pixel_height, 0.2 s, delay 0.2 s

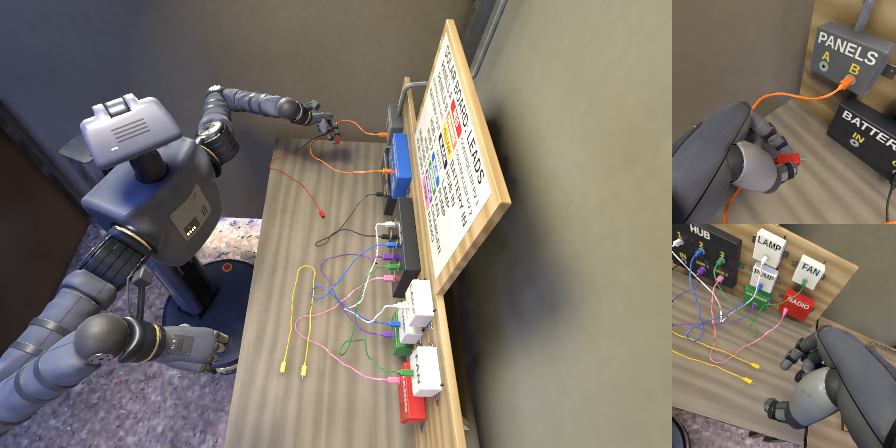R -219 753 215, 3 97 25, 99 0 -12, 24, tips 15 20 125, 15 74 125, 7 43 74, -10 40 66, -21 39 60. L 42 927 1008, 54 78 -31, -48 -2 -87, 1, tips 13 -36 125, 16 -58 126, 6 -45 63, -10 -42 56, -22 -42 51. Base. Camera 1116, 4 83 56, 100 -5 0

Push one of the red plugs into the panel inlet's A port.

R211339362500500500499t500500500i500500500m500500500r500500500l500501500 L356121213501446498499t505465484i507534482m500501500r500499500l500500500 B500500500
